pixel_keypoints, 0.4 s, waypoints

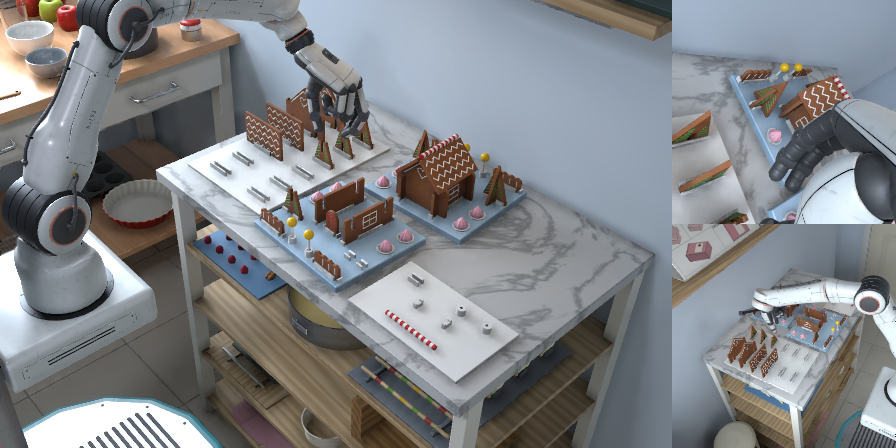R -5 -216 1786, -7 86 50, 97 18 -17, 40, tips 21 36 177, 34 97 178, 9 97 178, -14 57 94, -30 56 85. Base. Camera 1031, 1 -79 -61

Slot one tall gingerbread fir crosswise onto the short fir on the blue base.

R514260533496330535521342526t500500500i500500499m500500500r500500500l500500500 B500500500
